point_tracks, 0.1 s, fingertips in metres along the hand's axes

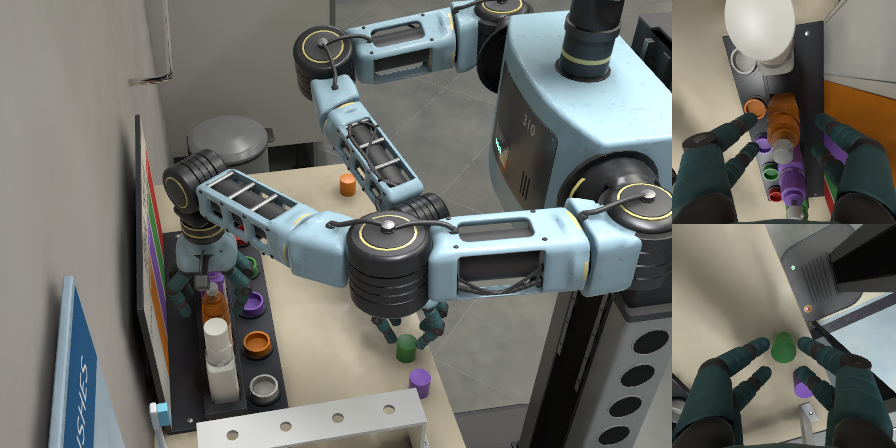R 112 164 1227, 0 75 66, 97 16 -18, 28, tips 18 -22 131, 19 22 131, -19 22 131, -19 -22 131. L -181 111 1174, 0 75 66, -100 3 -4, 59, tips 19 39 131, 19 -36 131, -19 -36 131, -19 39 131. Base. Camera 1789, 0 -75 -66
0: (412.7, 273.6, 1.148)
1: (392.3, 326.1, 1.231)
2: (423.0, 331.7, 1.223)
3 thumb: (0.018, -0.022, 0.131)
4 index: (0.019, 0.022, 0.131)
5 middle: (-0.019, 0.022, 0.131)
6 ring: (-0.019, -0.022, 0.131)
10: (204.3, 237.6, 1.095)
11: (185.9, 298.9, 1.172)
12: (239.4, 297.0, 1.176)
13 thumb: (0.019, 0.039, 0.131)
14 index: (0.019, -0.036, 0.131)
15 middle: (-0.019, -0.036, 0.131)
16 ring: (-0.019, 0.039, 0.131)
base: (0.000, 0.000, 0.000)

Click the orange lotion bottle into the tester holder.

0: (412.9, 273.6, 1.148)
1: (392.5, 326.0, 1.231)
2: (423.1, 331.7, 1.223)
4 index: (0.019, 0.021, 0.131)
10: (204.8, 238.5, 1.096)
11: (187.6, 300.5, 1.172)
12: (238.8, 297.0, 1.178)
13 thumb: (0.019, 0.035, 0.131)
16 ring: (-0.019, 0.035, 0.131)
